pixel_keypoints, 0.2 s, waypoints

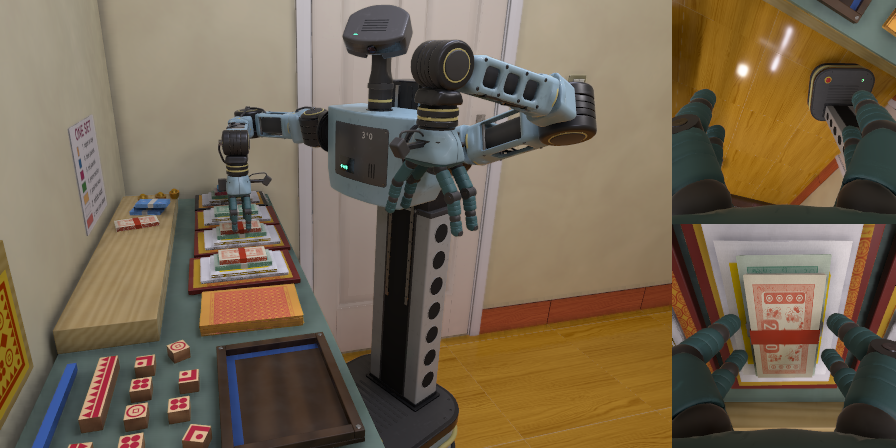R -270 -10 1340, -2 94 34, 26 33 -91, 73, tips 19 -45 131, 19 44 131, -19 44 131, -19 -44 131. L 146 -17 745, -1 94 34, -64 -27 72, 112, tips 19 66 131, 19 -66 131, -19 -66 131, -19 66 131. Base. Camera 472, 1 -94 -34

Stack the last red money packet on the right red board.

R393406488394462491396478485t500497500i500503500m500504500r500497500 L598368500 B500500500
